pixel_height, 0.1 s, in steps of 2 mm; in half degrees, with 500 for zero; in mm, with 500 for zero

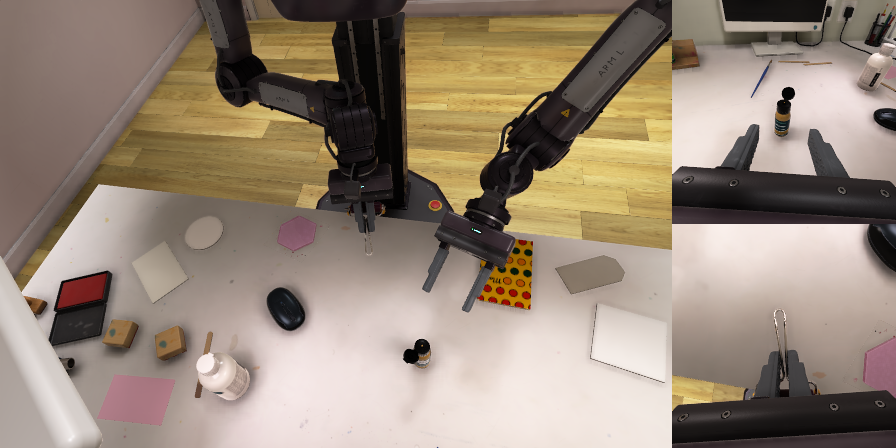R -46 652 447, 0 96 -27, -100 0 0, 9. L 80 611 272, -52 42 -75, -82 1 57, 56. Camera 1461, -13 81 57, 99 16 0

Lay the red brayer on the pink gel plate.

R336219413501502500491 L447293425
